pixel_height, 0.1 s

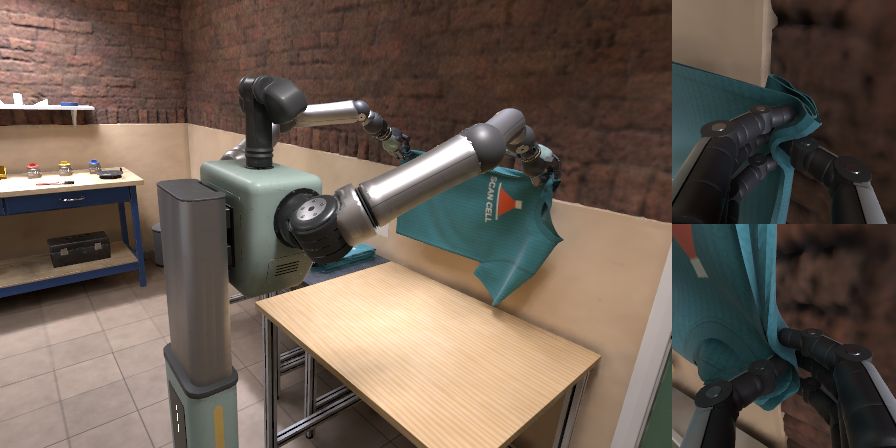R 647 207 1227, 68 51 53, 40 -86 31, 0, tips 0 -4 141, 23 4 144, 0 14 148, -23 4 144. L 297 204 1676, 68 50 54, 39 -87 31, 0, tips 0 3 141, 23 0 143, 0 -14 148, -23 -3 144. Base. Camera 737, 1 30 95, 100 -4 0

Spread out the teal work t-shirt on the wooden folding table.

R546176529500500500499t500519488i500492496m500481492r500493497 L406151533500500500500t500482489i500505497m500521492r500509496 B500500500
